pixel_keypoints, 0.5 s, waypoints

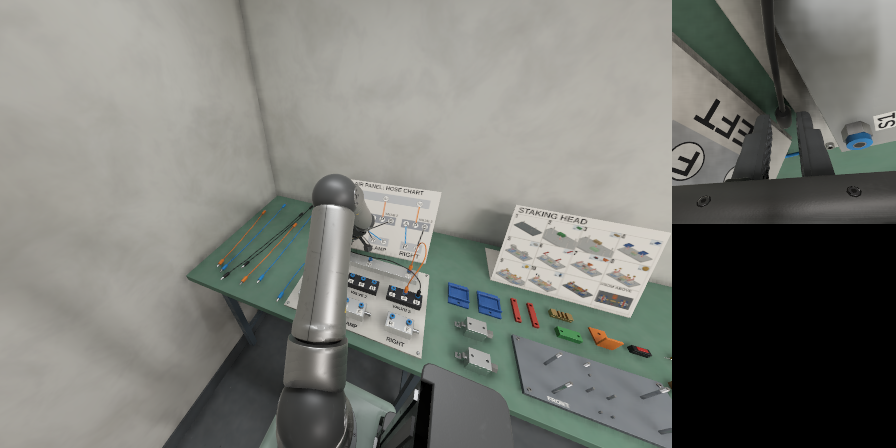R 22 94 1002, -37 47 80, -67 47 -58, 19. Base. Head -67 39. Camera 729, 0 -78 -63

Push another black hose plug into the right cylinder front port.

R515512501506528495502532506
